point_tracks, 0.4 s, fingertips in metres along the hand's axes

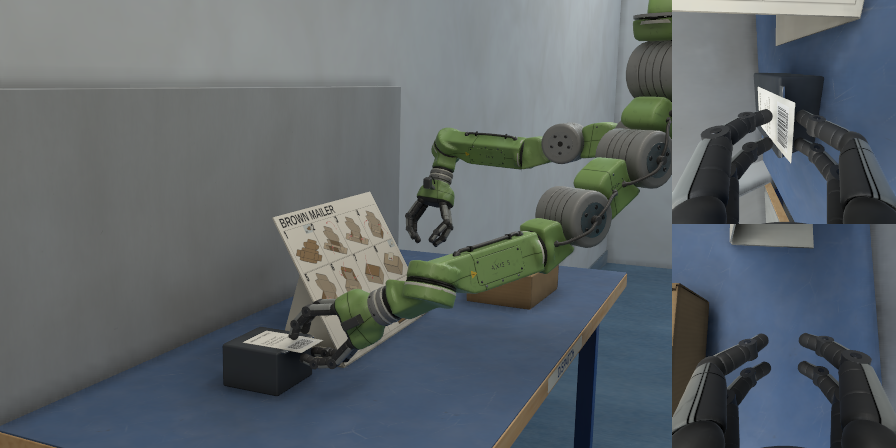R 227 35 2112, -27 95 -18, -88 -17 44, 33, tips 19 -24 147, 18 25 146, -18 24 146, -18 -24 147. L -48 199 1392, -77 42 48, 44 89 -8, 25, tips 18 21 147, 18 -21 146, -18 -21 146, -18 21 147. Base. Camera 1350, 0 -99 -17
0: (435.8, 192.3, 2.134)
1: (434.0, 238.5, 2.100)
2: (414.5, 234.9, 2.123)
3 thumb: (0.019, -0.024, 0.147)
4 index: (0.018, 0.025, 0.146)
5 middle: (-0.018, 0.024, 0.146)
6 ring: (-0.018, -0.024, 0.147)
10: (362.8, 315.1, 1.335)
11: (312.3, 353.8, 1.391)
12: (300.5, 329.3, 1.394)
13 thumb: (0.018, 0.021, 0.147)
14 index: (0.018, -0.021, 0.146)
15 middle: (-0.018, -0.021, 0.146)
16 ring: (-0.018, 0.021, 0.147)
base: (0.000, 0.000, 0.000)

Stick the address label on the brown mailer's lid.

0: (436.1, 192.2, 2.134)
1: (434.4, 238.4, 2.100)
2: (414.8, 234.8, 2.123)
3 thumb: (0.019, -0.025, 0.147)
5 middle: (-0.018, 0.025, 0.147)
6 ring: (-0.018, -0.025, 0.147)
10: (363.6, 314.9, 1.335)
11: (313.1, 353.7, 1.391)
12: (301.2, 329.1, 1.394)
13 thumb: (0.018, 0.020, 0.147)
14 index: (0.018, -0.020, 0.146)
